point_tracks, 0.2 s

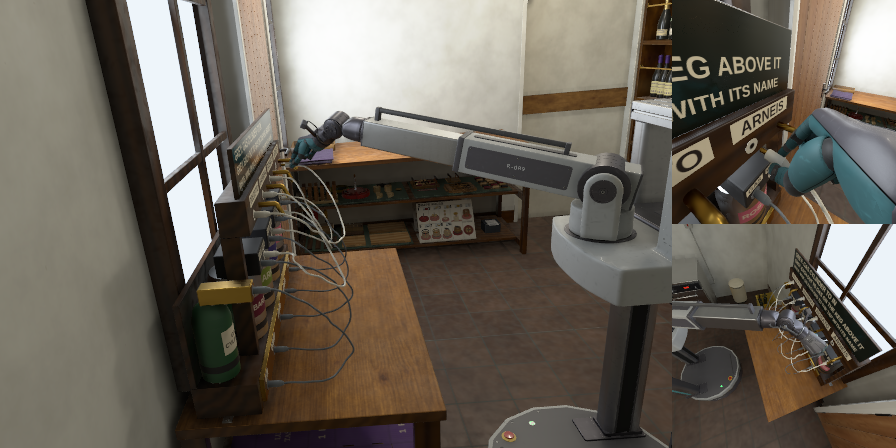R -144 -201 1654, -55 79 28, -24 -47 85, 0, tips 18 35 122, 16 62 122, 7 32 70, -8 29 64, -17 31 56. Base. Camera 798, -8 -94 -34
0: (310.8, 132.1, 1.621)
1: (292.2, 163.6, 1.646)
2: (291.2, 161.3, 1.663)
3: (0.018, 0.035, 0.122)
4: (0.016, 0.062, 0.122)
5: (0.007, 0.032, 0.070)
6: (-0.008, 0.029, 0.064)
7: (-0.017, 0.031, 0.056)
base: (0.000, 0.000, 0.000)

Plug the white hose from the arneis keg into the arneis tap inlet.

0: (306.7, 131.2, 1.623)
1: (289.5, 163.5, 1.647)
2: (288.2, 161.4, 1.664)
3: (0.019, 0.043, 0.119)
4: (0.017, 0.054, 0.120)
6: (-0.009, 0.029, 0.062)
7: (-0.017, 0.031, 0.058)
